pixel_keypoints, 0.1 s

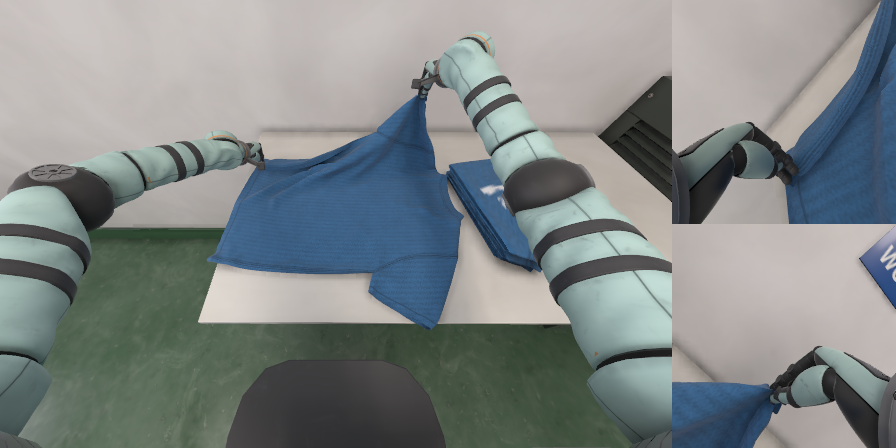R 240 -361 617, 2 23 97, 4 -97 23, 0, tips 13 34 106, 18 43 106, 3 40 106. L -243 -193 730, 2 39 92, -8 92 -39, 0, tips 11 -54 97, 17 -34 102, 4 -31 101. Base. Head 0 45. Camera 518, 0 -58 -82

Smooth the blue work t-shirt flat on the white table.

R602246513t507545469i496471482m502484489 L409365491422409494424402494t505494493i499508494m500499499 B500500500 E500499
